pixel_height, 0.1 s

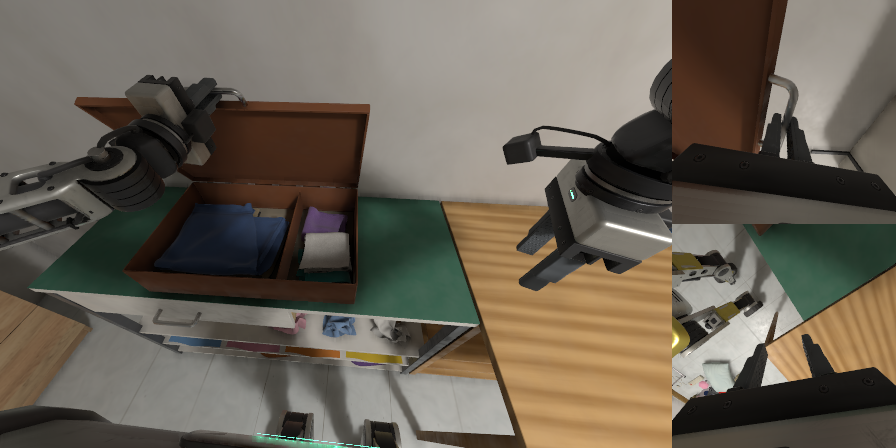R 256 252 160, 0 100 0, 44 1 90, 49. L -213 132 422, 20 -16 97, -2 -99 -16, 10. Base. Head 5 48. Camera 567, 0 74 67, 100 0 0

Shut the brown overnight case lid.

R530261315500500500500 L205109417507503501497 B500500500
